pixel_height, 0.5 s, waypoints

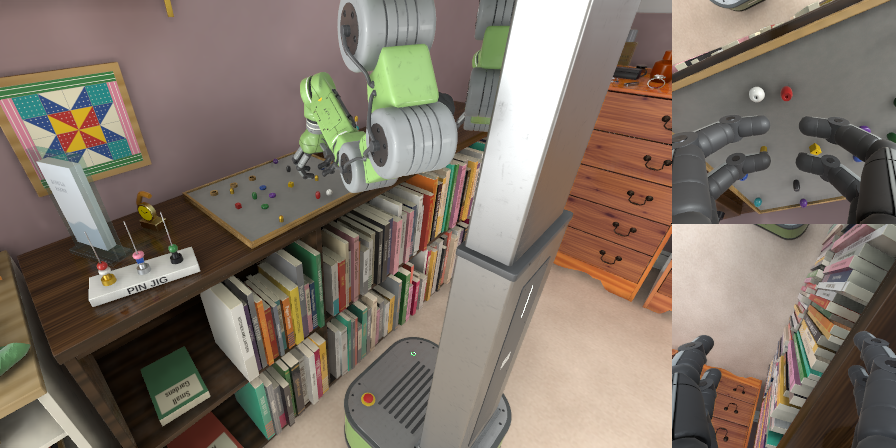R 470 463 1227, 1 100 0, -93 0 37, 126, tips 18 -74 147, 18 74 147, -18 74 147, -18 -74 147. L -72 466 974, -9 98 20, -93 -1 -38, 23, tips 18 19 131, 18 -20 131, -18 -19 131, -18 19 130. Base. Camera 549, -2 55 83, 100 3 0

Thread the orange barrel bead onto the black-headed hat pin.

R473137085500500500500 L362168048496505497499t500499501i500500500m500500500r500500500 B500500500
